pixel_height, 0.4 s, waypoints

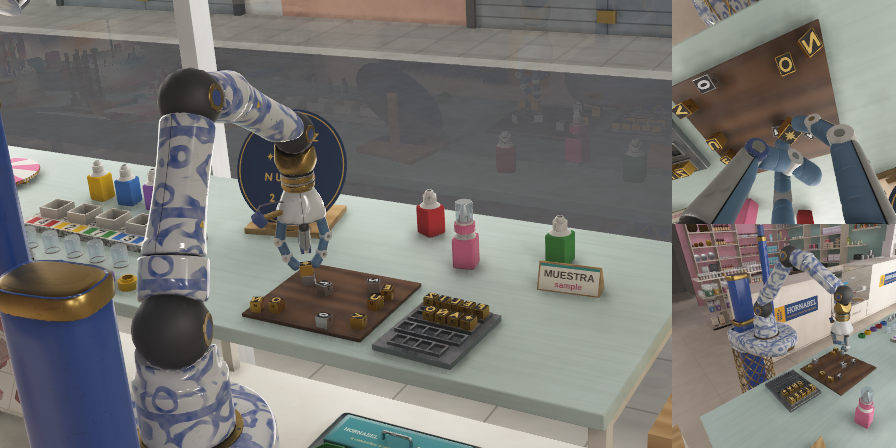R -128 859 1847, 0 100 0, -13 0 99, 28, tips 0 28 103, 18 8 147, -17 7 147. Base. Camera 938, -3 39 92, 100 9 0

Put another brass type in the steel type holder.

R360271080500449500485t500500499i483499493m517498492
